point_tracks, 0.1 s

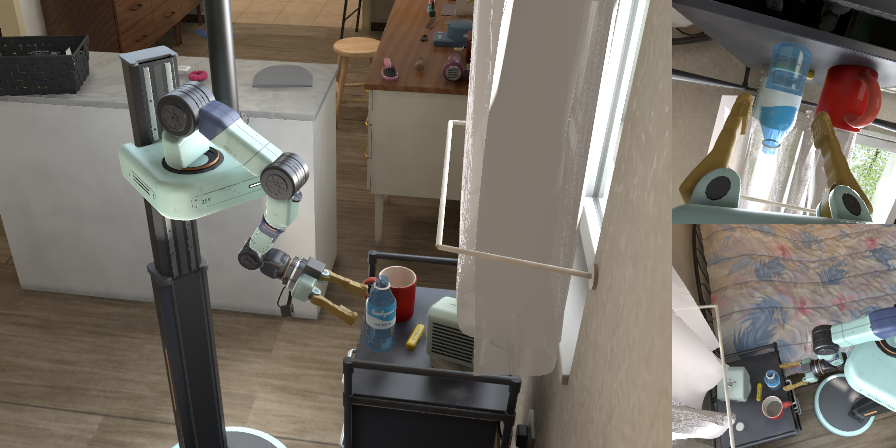R 37 158 1487, 90 44 0, 26 -51 82, 75. Camera 1011, -1 -85 -53
0: (299.5, 275.4, 1.487)
1: (347.7, 316.7, 1.448)
2: (359.0, 288.1, 1.526)

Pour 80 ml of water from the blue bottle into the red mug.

0: (315.5, 284.3, 1.481)
1: (366.2, 323.9, 1.442)
2: (374.9, 294.6, 1.521)
